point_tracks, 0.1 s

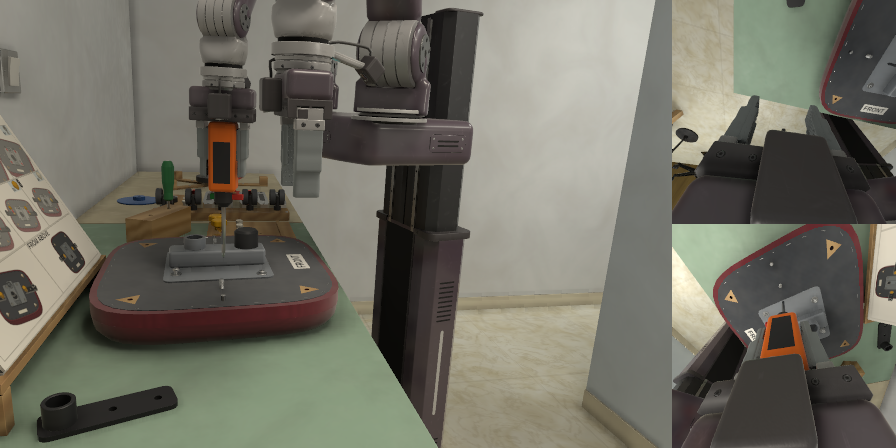R -178 -88 790, -6 97 24, -100 -4 -7, 46. L -43 -50 586, -5 97 24, -27 -24 93, 68. Base. Camera 1156, 4 -97 -23
0: (222.6, 88.5, 0.761)
1: (243.6, 168.1, 0.792)
2: (201.2, 166.0, 0.788)
10: (301.3, 73.3, 0.558)
11: (291.2, 174.4, 0.627)
12: (306.2, 186.4, 0.545)
base: (0.000, 0.000, 0.000)

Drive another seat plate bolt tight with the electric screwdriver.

0: (220.6, 88.4, 0.759)
1: (238.8, 167.9, 0.791)
2: (202.5, 166.2, 0.787)
10: (298.5, 73.8, 0.557)
11: (289.0, 175.0, 0.626)
12: (303.7, 187.2, 0.544)
base: (0.036, 0.010, -0.001)
